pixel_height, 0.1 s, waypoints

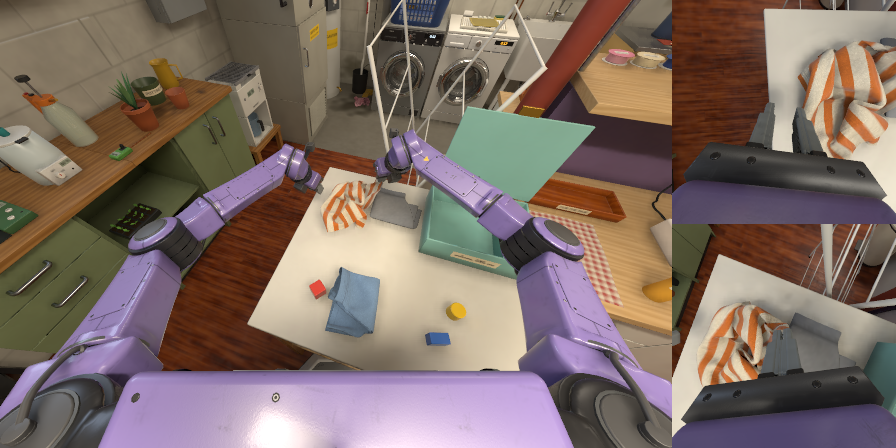R 156 536 570, -11 88 46, 97 0 24, 2. L -72 581 565, 25 88 40, 85 0 -52, 27. Base. Head 0 55. Camera 652, 0 82 57, 100 0 0

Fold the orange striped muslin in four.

R377176116499500500499 L311188071501499500500 B502500483 E501500
